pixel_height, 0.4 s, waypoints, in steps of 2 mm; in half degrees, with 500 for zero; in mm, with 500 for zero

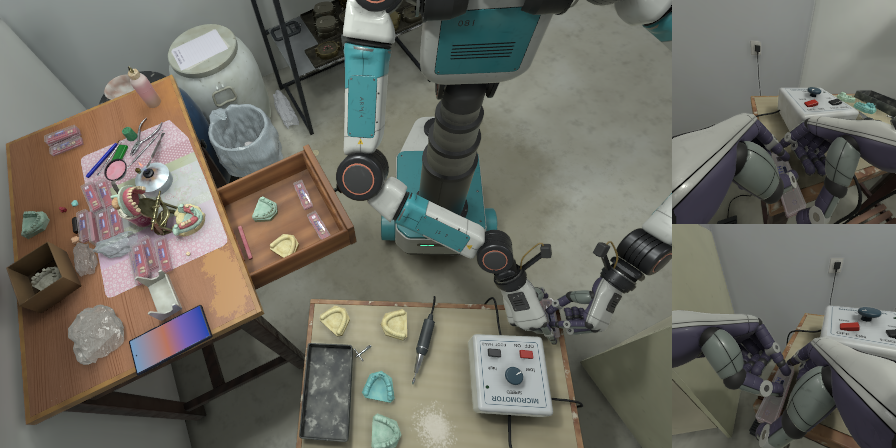R 359 968 234, 62 79 0, -2 2 -100, 55, tips 15 -2 122, 15 99 120, 7 37 87, -9 31 78, -18 32 70. L 364 951 229, -69 72 5, 7 0 100, 2, tips 15 -33 122, 16 -63 122, 7 -36 87, -9 -31 79, -19 -33 71. Camera 1573, -11 88 45, 99 12 0

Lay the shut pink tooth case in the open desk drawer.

R547316302500500500483t500508500i500493502m500499497r500500497l501499498 L551317309t500500500i500500500m500500500r501500500l500500500
